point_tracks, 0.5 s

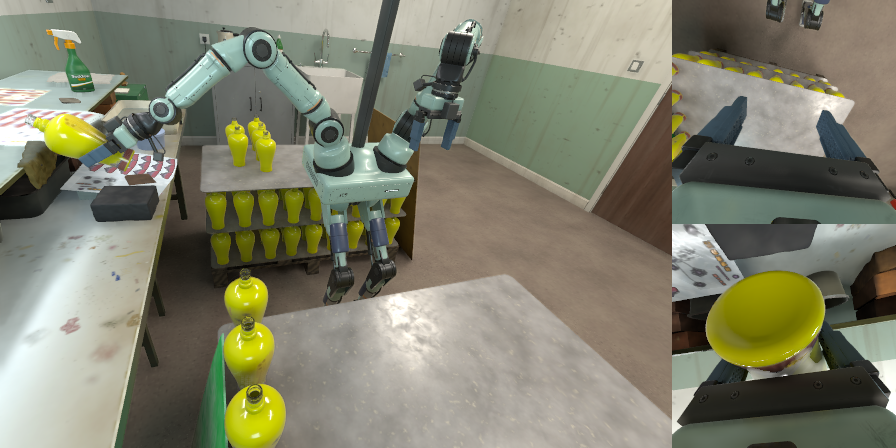R -646 -187 837, -86 51 -2, 34 54 -77, 86. L 251 -211 837, -11 84 54, 92 -12 36, 94. Camera 544, 11 -84 -54
0: (131.1, 129.9, 0.840)
1: (96.3, 145.6, 0.878)
2: (86.2, 160.4, 0.796)
10: (442.7, 96.0, 0.772)
11: (446.7, 143.1, 0.858)
12: (411.6, 144.2, 0.816)

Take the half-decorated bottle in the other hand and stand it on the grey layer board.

0: (154.8, 140.1, 0.822)
1: (108.5, 155.8, 0.826)
2: (108.3, 167.4, 0.755)
10: (442.9, 96.0, 0.773)
11: (446.8, 143.1, 0.858)
12: (411.8, 144.2, 0.817)
